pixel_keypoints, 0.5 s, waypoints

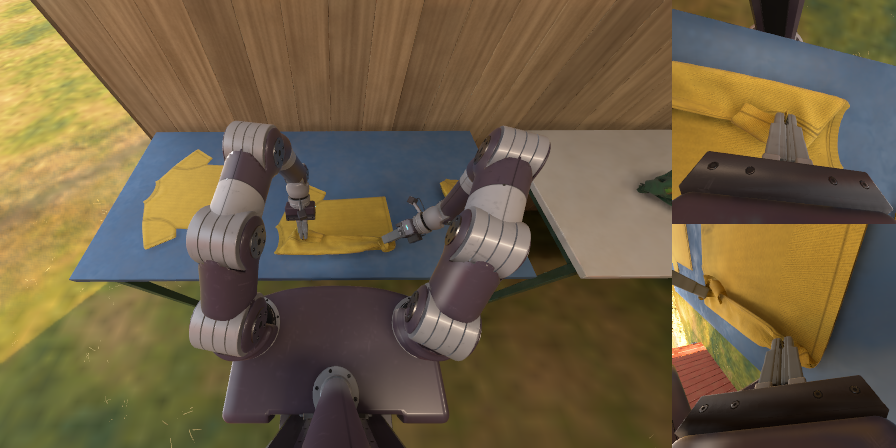R 181 53 793, -67 40 63, 69 1 72, 4. L -115 37 797, 2 83 55, -100 4 -2, 4. Base. Head 0 60. Camera 753, 0 -50 -87

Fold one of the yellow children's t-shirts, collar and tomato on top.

R579501518546518513551522518 L463472510463515510472515510 B500500500
